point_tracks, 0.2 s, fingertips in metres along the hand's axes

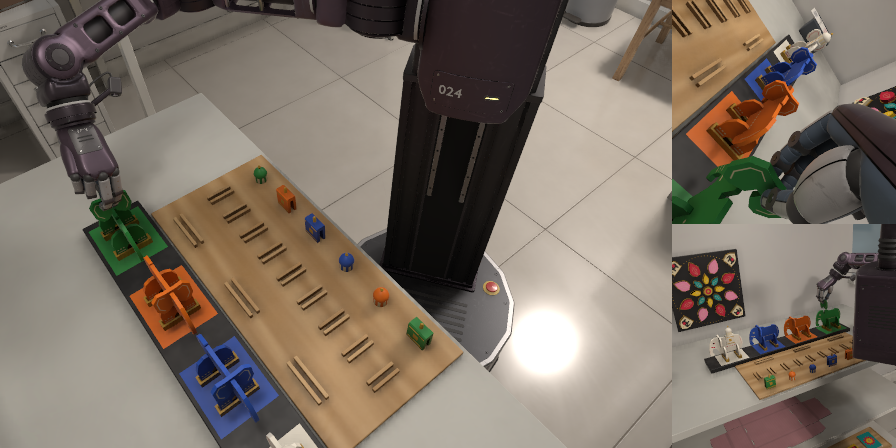R -347 -38 780, -16 74 65, 63 59 -51, 2, tips 12 31 104, 20 46 105, 5 45 105, -9 36 47, -19 35 43. Base. Camera 1536, -1 -62 -79
0: (94.3, 129.9, 0.702)
1: (103.0, 194.1, 0.786)
2: (108.6, 202.1, 0.775)
3 thumb: (0.012, 0.031, 0.104)
4 index: (0.020, 0.046, 0.105)
5 middle: (0.005, 0.045, 0.105)
6 ring: (-0.009, 0.036, 0.047)
7 little: (-0.019, 0.035, 0.043)
base: (0.000, 0.000, 0.000)

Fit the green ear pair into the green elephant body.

0: (98.3, 132.0, 0.707)
1: (104.5, 196.3, 0.789)
2: (110.0, 203.7, 0.779)
3 thumb: (0.014, 0.043, 0.100)
4 index: (0.018, 0.041, 0.103)
5 middle: (0.004, 0.039, 0.102)
6 ring: (-0.009, 0.036, 0.046)
7 little: (-0.018, 0.035, 0.043)
